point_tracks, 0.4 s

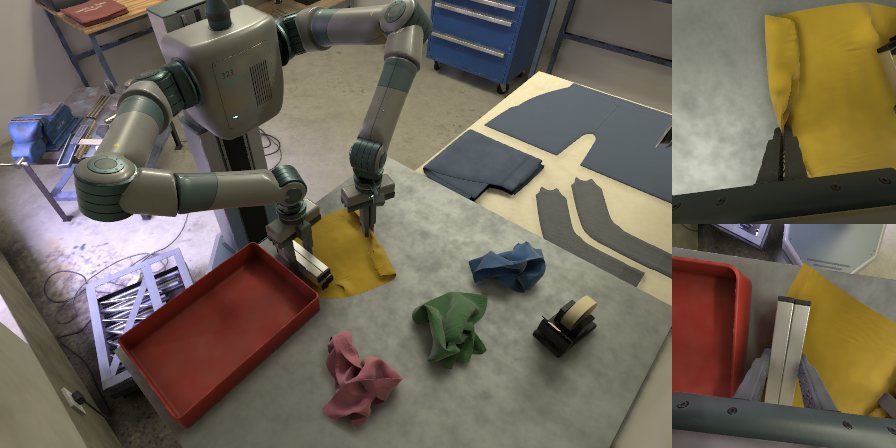R -90 92 1107, 6 68 73, 71 -55 45, 41. L 87 18 1170, 5 68 74, -92 32 -23, 3. Base. Camera 887, -5 -68 -73
0: (294.2, 227.8, 1.018)
1: (291.4, 265.8, 1.093)
2: (308.9, 252.0, 1.120)
10: (366.8, 198.0, 1.082)
11: (362.8, 231.0, 1.167)
12: (370.6, 228.3, 1.173)
base: (0.000, 0.000, 0.000)

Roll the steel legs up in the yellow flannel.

0: (294.7, 227.6, 1.019)
1: (289.2, 267.5, 1.089)
2: (311.1, 250.4, 1.124)
10: (366.8, 198.6, 1.083)
11: (363.3, 231.3, 1.169)
12: (370.2, 228.8, 1.174)
